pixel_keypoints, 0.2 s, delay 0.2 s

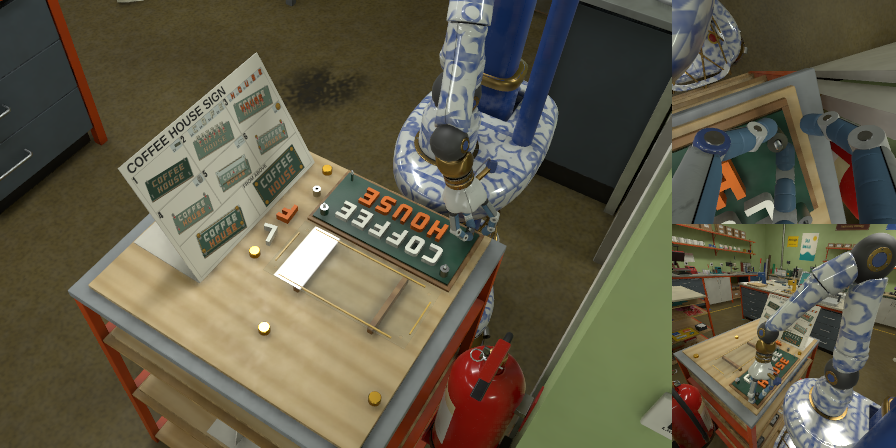R 298 11 1465, 32 67 67, 17 65 -74, 22, tips 0 -16 147, 22 13 146, -14 9 147. Base. Camera 1209, 1 -62 -79

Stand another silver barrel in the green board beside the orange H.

R625451502633502498637514506t500501500i500500500m500499500 B500500500
